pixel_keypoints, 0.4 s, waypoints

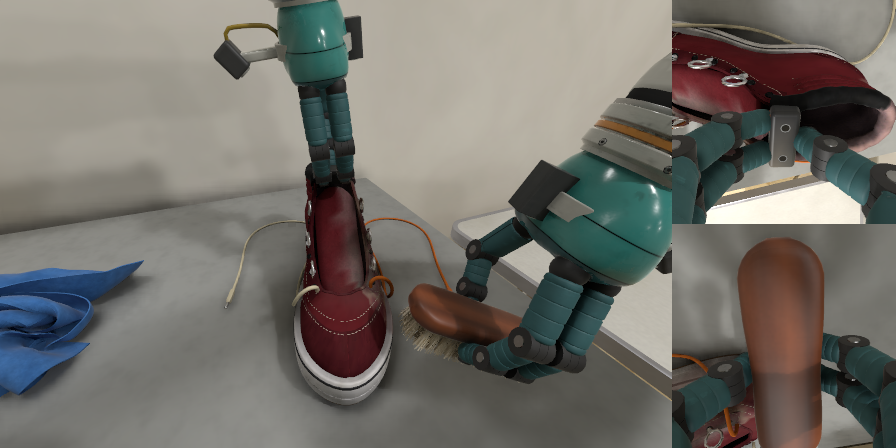R 114 85 242, -38 79 48, -2 51 -86, 27, tips 0 -22 144, 12 22 146, -12 22 146. L -5 -65 329, 12 78 62, -14 -60 78, 12, tips 0 14 145, 12 -14 145, -12 -14 146. Base. Head -12 30. Camera 1061, 0 -86 -50

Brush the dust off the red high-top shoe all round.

R715464632627614578640655641t500530487i500473489m500473488 L476226501493406488496418515t500469481i500523490m500526487
